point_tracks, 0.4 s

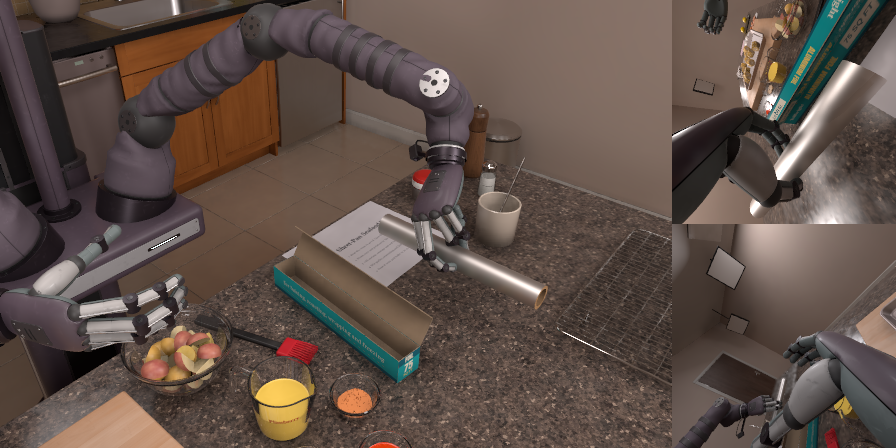R -224 40 677, 71 -49 51, 71 44 -56, 114, tips 15 -24 137, 21 109 141, 4 109 141, -13 110 136, -28 111 118. L 195 55 971, 42 88 23, 67 -47 57, 33, tips 15 -14 140, 24 -62 141, 6 -63 140, -10 -36 58, -23 -35 52. Camera 700, 0 -83 -55
0: (38.9, 316.9, 0.616)
1: (110.9, 231.5, 0.715)
2: (172.0, 286.5, 0.640)
3: (0.015, -0.024, 0.137)
4: (0.021, 0.109, 0.141)
5: (0.004, 0.109, 0.141)
6: (-0.013, 0.110, 0.136)
7: (-0.028, 0.111, 0.118)
10: (425.6, 191.2, 0.944)
11: (462.3, 248.2, 0.986)
12: (444.2, 264.4, 0.956)
13: (0.015, -0.014, 0.140)
14: (0.024, -0.062, 0.141)
15: (0.006, -0.063, 0.140)
16: (-0.010, -0.036, 0.058)
17: (-0.023, -0.035, 0.052)

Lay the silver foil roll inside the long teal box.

0: (38.8, 316.8, 0.616)
1: (110.9, 231.5, 0.715)
2: (171.9, 286.4, 0.640)
10: (361.3, 171.2, 0.904)
11: (404.0, 230.2, 0.944)
12: (388.2, 243.5, 0.926)
13: (0.016, -0.032, 0.137)
14: (0.023, -0.052, 0.138)
15: (0.006, -0.055, 0.137)
